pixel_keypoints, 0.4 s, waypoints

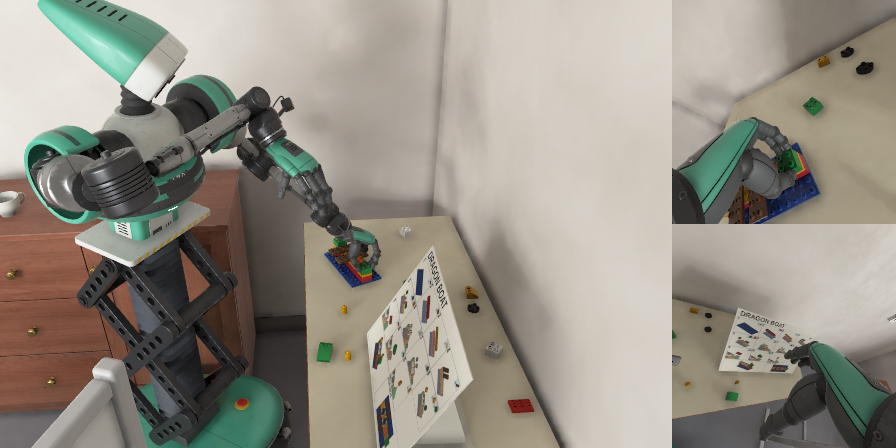R -67 -51 1214, 2 87 50, 87 23 -43, 96, tips 15 -12 123, 21 106 124, 4 106 125, -13 107 122, -28 104 102. L 82 118 1643, 6 87 49, -90 26 -35, 25, tips 15 -26 124, 24 -66 125, 6 -67 125, -10 -43 56, -22 -42 51. Base. Camera 1700, -2 -87 -50

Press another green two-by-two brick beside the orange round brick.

R466383501446454500492471501 L526510504523567505531562502t504465485i498518494m499517493r500500500l501500500 B500500500
